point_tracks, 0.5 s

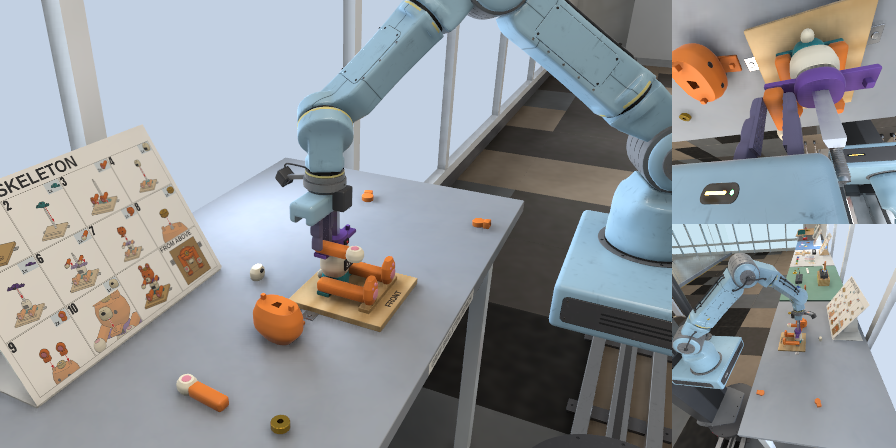R -19 21 1037, -1 90 43, 47 -37 80, 20. Camera 599, 0 -90 -44
0: (323.9, 168.0, 0.986)
1: (317.9, 240.4, 1.021)
2: (329.5, 231.2, 1.053)

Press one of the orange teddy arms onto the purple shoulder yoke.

0: (323.7, 169.9, 0.987)
1: (316.3, 244.1, 1.016)
2: (331.7, 231.1, 1.060)
